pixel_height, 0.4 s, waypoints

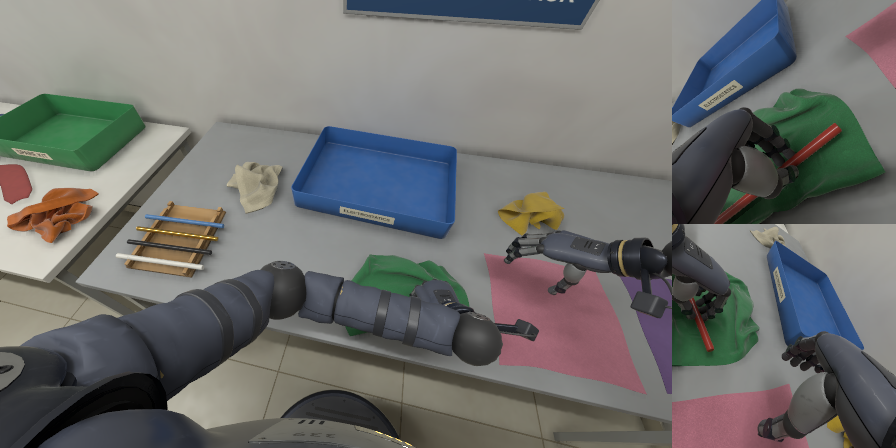R 408 509 267, -6 100 6, -68 -8 73, 80, tips 15 0 124, 21 94 125, 4 94 125, -12 95 121, -28 95 107. L 221 613 228, 0 100 5, -1 5 -100, 6, tips 16 -35 124, 21 -57 125, 3 -56 125, -12 -53 121, -28 -52 110. Base. Head 10 52. Camera 642, 0 79 61, 100 0 0

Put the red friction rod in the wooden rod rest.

R531272133500500500501t500500500i500500500m500500500r500500500 L432305038500500500494t502478491i499512495m501505497r500503499l500500500 B500500500 E500500
